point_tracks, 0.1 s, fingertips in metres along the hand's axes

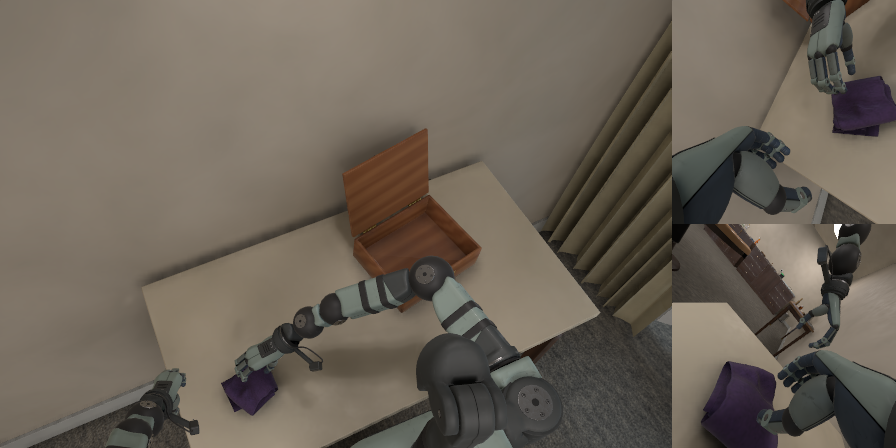R -188 351 1321, -28 62 73, -88 15 -46, 42, tips 12 12 104, 18 67 105, 3 67 105, -11 67 102. L -347 380 1240, -4 55 84, -1 84 -55, 45, tips 13 -10 104, 17 -68 105, 4 -68 105, -11 -68 102. Base. Camera 1375, 3 -55 -83
0: (264.3, 349.1, 1.233)
1: (267.3, 368.8, 1.336)
2: (242.3, 376.1, 1.307)
3 thumb: (0.012, 0.012, 0.104)
4 index: (0.018, 0.067, 0.105)
5 middle: (0.003, 0.067, 0.105)
6 ring: (-0.011, 0.067, 0.102)
10: (166.0, 378.0, 1.139)
11: (175.0, 410.3, 1.222)
12: (179.9, 380.6, 1.257)
13 thumb: (0.013, -0.010, 0.104)
14 index: (0.017, -0.068, 0.105)
15 middle: (0.004, -0.068, 0.105)
16 ring: (-0.011, -0.068, 0.102)
base: (0.000, 0.000, 0.000)

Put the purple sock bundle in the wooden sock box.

0: (263.4, 349.7, 1.233)
1: (266.5, 369.3, 1.335)
2: (241.5, 376.6, 1.307)
3 thumb: (0.012, 0.011, 0.104)
10: (165.1, 378.6, 1.139)
11: (174.3, 410.7, 1.222)
12: (179.3, 381.0, 1.257)
15 middle: (0.004, -0.068, 0.104)
base: (0.009, -0.042, 0.042)
